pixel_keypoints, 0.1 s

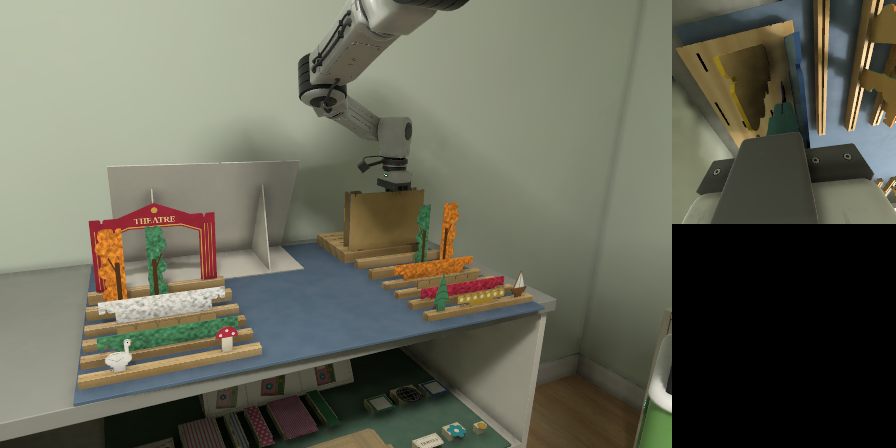R 153 -26 1300, -2 97 25, 41 23 -88, 1. Base. Camera 427, 3 -96 -26

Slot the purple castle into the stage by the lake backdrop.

R557419500552482505558486495 B500500500
